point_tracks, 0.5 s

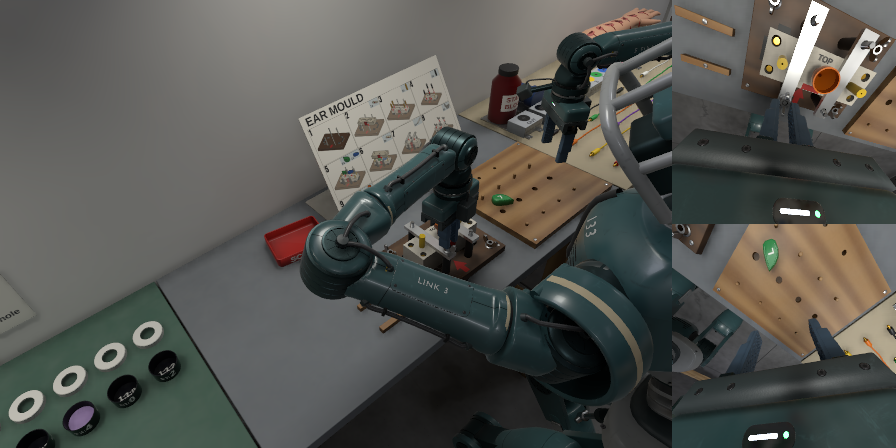R 475 -168 1009, 10 73 68, -6 -68 73, 66. L 219 28 902, 12 73 67, 72 -53 45, 14. Base. Camera 751, -10 -73 -67
0: (566.5, 95.7, 0.928)
1: (561.6, 157.4, 0.978)
2: (545.5, 135.4, 1.041)
10: (450.1, 189.6, 0.821)
11: (452.6, 232.8, 0.909)
12: (442.0, 242.4, 0.894)
base: (0.000, 0.000, 0.000)

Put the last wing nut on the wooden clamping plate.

0: (566.6, 95.7, 0.928)
1: (561.7, 157.5, 0.978)
2: (545.5, 135.4, 1.041)
10: (449.6, 193.3, 0.829)
11: (451.3, 235.3, 0.919)
12: (442.3, 245.6, 0.902)
